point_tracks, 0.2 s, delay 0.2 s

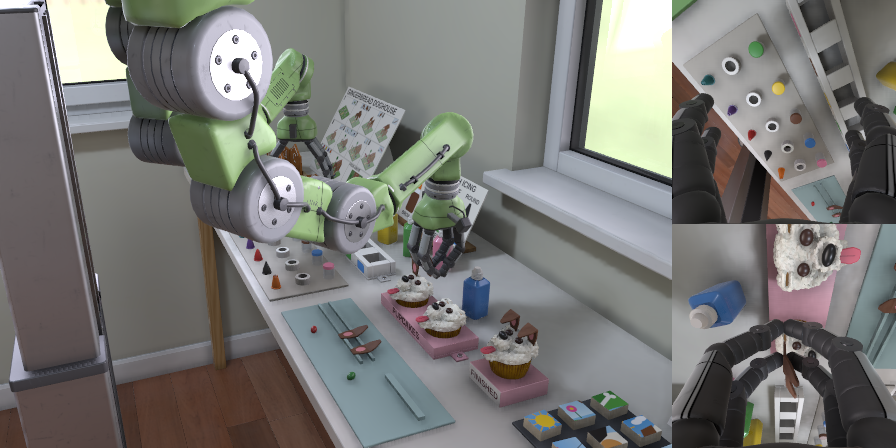R 185 80 1217, -1 90 44, -91 17 -37, 0, tips 19 -7 146, 18 7 146, -18 8 146, -18 -8 147. L -89 -117 1563, 2 93 37, 99 4 -15, 126, tips 18 74 147, 18 -74 147, -18 -74 147, -18 74 147. Base. Camera 639, -2 -93 -37
0: (438.8, 207.4, 1.164)
1: (438.1, 264.3, 1.221)
2: (429.0, 266.4, 1.213)
3: (0.019, -0.007, 0.146)
4: (0.018, 0.007, 0.146)
5: (-0.018, 0.008, 0.146)
6: (-0.018, -0.008, 0.147)
10: (295.8, 125.5, 1.519)
11: (327.9, 175.2, 1.552)
12: (268.7, 173.6, 1.575)
13: (0.018, 0.074, 0.147)
14: (0.018, -0.074, 0.147)
15: (-0.018, -0.074, 0.147)
16: (-0.018, 0.074, 0.147)
base: (0.000, 0.000, 0.000)

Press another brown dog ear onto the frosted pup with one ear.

0: (438.5, 208.5, 1.166)
1: (437.9, 265.3, 1.222)
2: (428.8, 267.4, 1.215)
3: (0.019, -0.004, 0.145)
4: (0.018, 0.003, 0.145)
5: (-0.018, 0.004, 0.145)
6: (-0.018, -0.003, 0.145)
10: (295.9, 125.5, 1.519)
11: (328.0, 175.2, 1.552)
12: (268.8, 173.7, 1.575)
